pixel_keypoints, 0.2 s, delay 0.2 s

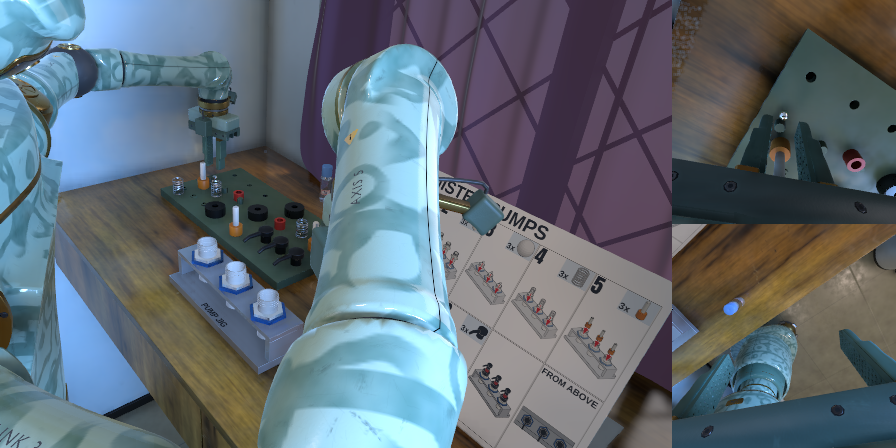R 19 103 490, -8 86 50, 33 50 -81, 110. L -282 -144 1308, -9 87 49, 86 32 -40, 24. Base. Camera 614, 8 -86 -50

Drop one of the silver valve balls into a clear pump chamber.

R537497500 L378349510386425510372417510 B500500500
